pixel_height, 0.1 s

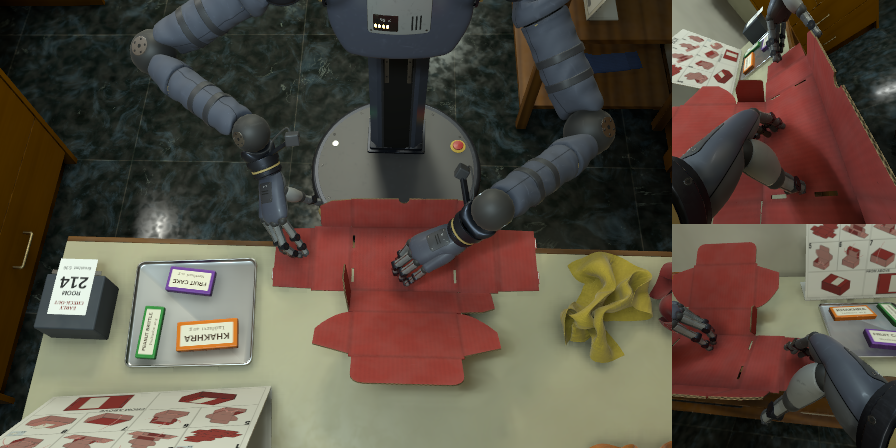R -134 1179 547, 60 79 -17, -26 -1 -97, 96, tips 15 -12 123, 21 104 125, 4 106 125, -13 107 122, -28 102 103. L 95 1202 476, -1 100 -2, 97 2 23, 90, tips 15 6 124, 21 -97 126, 3 -102 125, -12 -97 122, -28 -96 106. Base. Camera 1218, -6 90 42, 100 7 0

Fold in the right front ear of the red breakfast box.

R318231037500500500500t500500500i500501500m500500500r500500500l499503498 L425262000502501498485t498489501i500500500m503514501r500500500l500498499 B500500500
